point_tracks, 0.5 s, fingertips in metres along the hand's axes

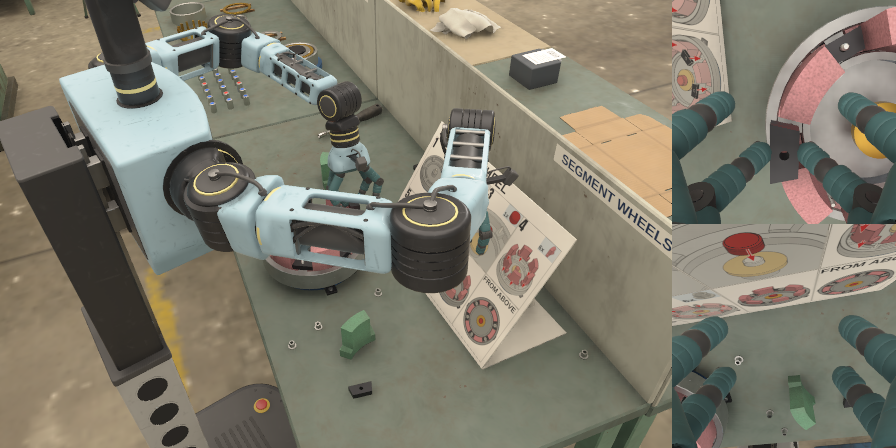R 228 20 1046, 7 76 65, 23 62 -75, 66, tips 19 -41 131, 19 41 131, -19 41 131, -19 -41 131. L 41 -47 1235, 15 88 44, -94 27 -22, 61, tips 19 40 131, 19 -37 131, -19 -16 131, -19 17 131. Base. Camera 919, -7 -75 -65
0: (465.4, 180.8, 0.969)
1: (451.5, 219.3, 1.079)
2: (470.1, 249.5, 1.014)
3 thumb: (0.019, -0.041, 0.131)
4 index: (0.019, 0.041, 0.131)
5 middle: (-0.019, 0.041, 0.131)
6 ring: (-0.019, -0.041, 0.131)
10: (345.9, 148.4, 1.182)
11: (336.3, 206.1, 1.226)
12: (371.6, 196.0, 1.244)
13 thumb: (0.019, 0.040, 0.131)
14 index: (0.019, -0.037, 0.131)
15 middle: (-0.019, -0.016, 0.131)
16 ring: (-0.019, 0.017, 0.131)
base: (0.000, 0.000, 0.000)

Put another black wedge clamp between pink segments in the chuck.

0: (465.4, 180.9, 0.969)
1: (451.6, 219.4, 1.079)
2: (470.1, 249.4, 1.014)
10: (347.4, 152.6, 1.192)
11: (337.4, 209.8, 1.235)
12: (372.4, 200.0, 1.254)
14 index: (0.019, -0.038, 0.131)
15 middle: (-0.019, -0.011, 0.130)
16 ring: (-0.019, 0.012, 0.130)
